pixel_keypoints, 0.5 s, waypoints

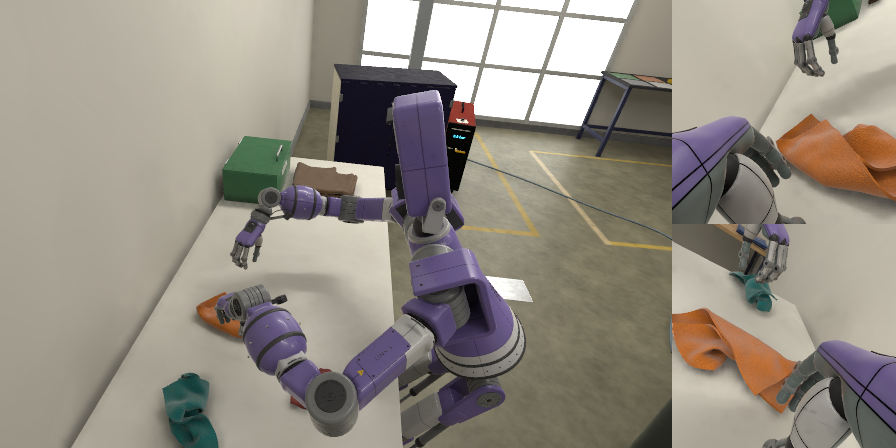R -287 125 1400, -14 89 44, -49 33 -81, 38, tips 15 21 124, 21 73 125, 4 74 125, -12 74 122. L -266 267 1127, -14 79 59, 60 55 -59, 40, tips 15 -19 124, 21 -75 125, 4 -75 125, -13 -75 122. Base. Camera 991, 9 -83 -54

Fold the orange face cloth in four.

R378551453387591458373600469t500500500i500501500m501500499r500500500 L400601500t500500500i500500500m500500500r500500500 B500500500
